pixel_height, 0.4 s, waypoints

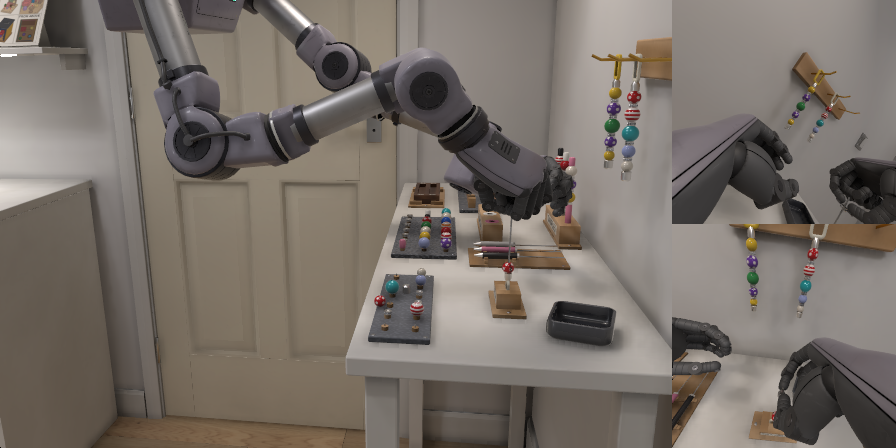R 232 207 818, 12 90 42, 91 7 -41, 0, tips 15 36 108, 22 55 110, 5 44 68, -12 41 61, -27 39 55. L 296 196 917, -17 19 -97, -93 29 22, 21, tips 15 -29 125, 22 -65 126, 5 -65 125, -12 -65 122, -32 -65 109. Base. Camera 338, -1 25 97, 100 2 0

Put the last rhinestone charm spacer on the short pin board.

R487191170500496500500t500502499i500497499m500500500r500500500l500500500 L537190142500500500499t500499500i500500500m500500500r500500500l500500500 B500500500
